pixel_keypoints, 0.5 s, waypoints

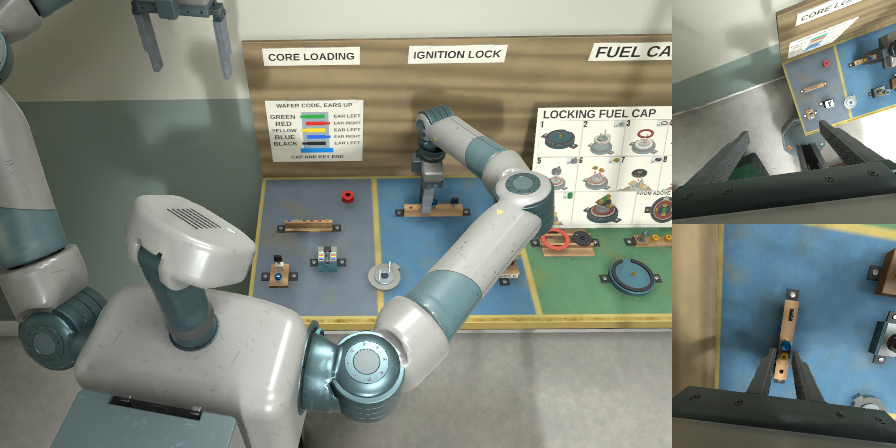R 227 -53 1492, 2 66 75, -1 75 -66, 30. L -272 -297 1105, 2 66 75, 98 13 -14, 128. Base. Camera 1133, -2 -66 -75

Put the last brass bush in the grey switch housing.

R592416501586464494587472507 L342176500393270500320259500 B500500500
